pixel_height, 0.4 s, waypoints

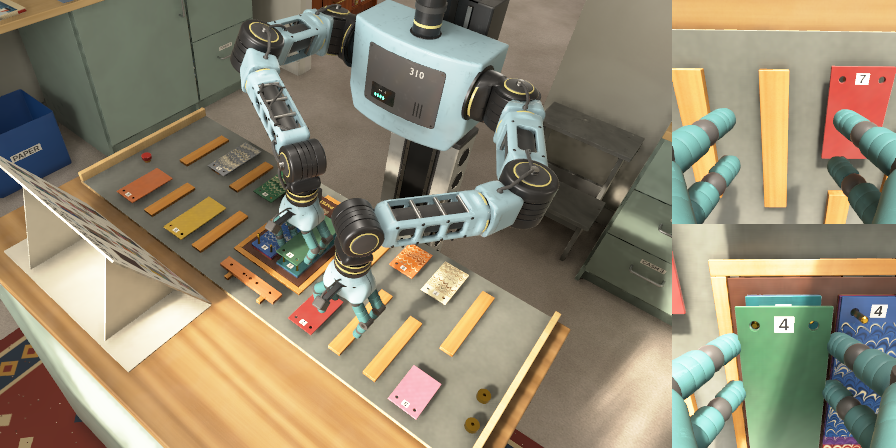R -21 799 721, 0 100 0, -78 0 62, 53, tips 19 -34 131, 19 35 131, -19 35 131, -19 -35 131. L 67 779 544, 0 100 1, -78 0 62, 63, tips 19 40 131, 19 -39 131, -19 -39 131, -19 39 131. Base. Camera 862, 5 71 70, 100 -6 0

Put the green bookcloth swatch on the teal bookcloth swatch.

R300245058500500500485t500508499i500487498m500487498r500513498 L345312083500500500501t500500500i500500500m500500500r500500500 B500500500
